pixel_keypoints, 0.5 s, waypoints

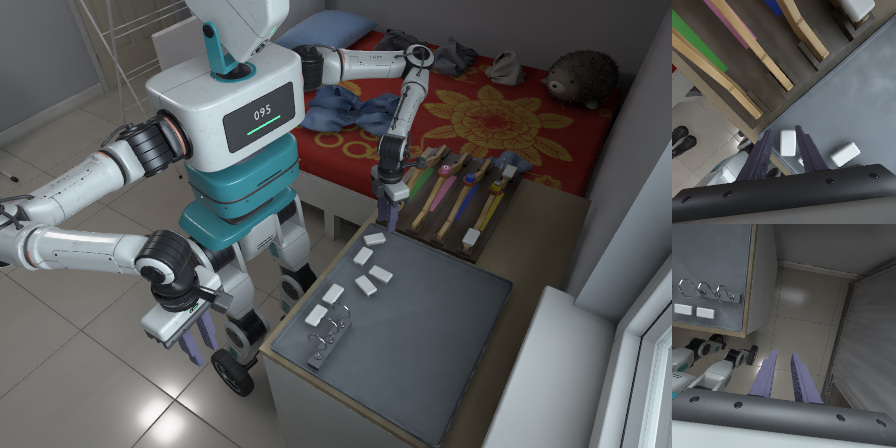R -240 230 831, 2 71 71, -52 61 -60, 26. L 145 -5 1318, 2 71 70, 41 64 -66, 42. Base. Camera 1772, -2 -71 -70

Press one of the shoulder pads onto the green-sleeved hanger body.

R352630501 L540463499541520498534498500 B500500500
